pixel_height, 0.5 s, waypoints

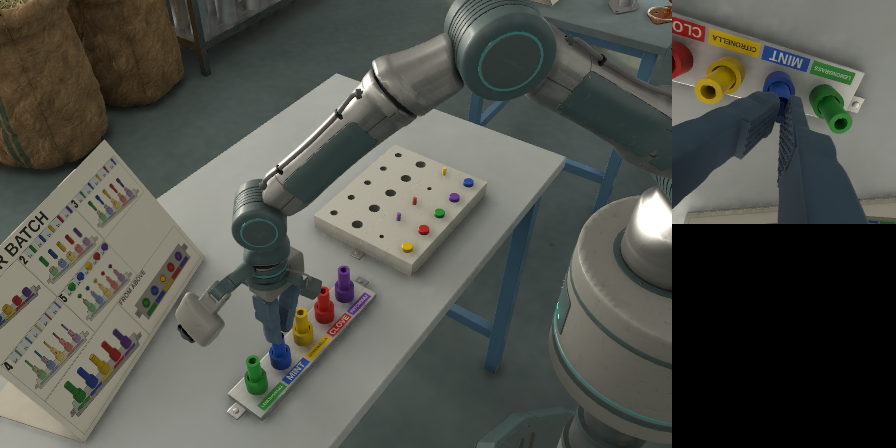R -128 832 633, -1 100 -4, -61 -4 -79, 6. Base. Camera 929, -2 68 73, 100 4 0

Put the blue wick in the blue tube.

R274331096500500500510 B500500500
